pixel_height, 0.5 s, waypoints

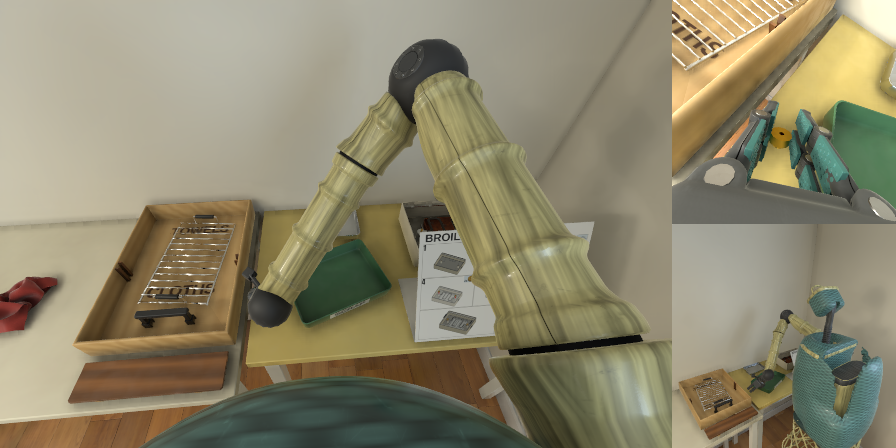R -194 715 410, -27 78 57, 90 0 44, 26. Base. Head -4 47. Camera 765, 0 73 68, 100 0 0

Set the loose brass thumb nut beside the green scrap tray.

R265295044540502518494 B500500500 E500501
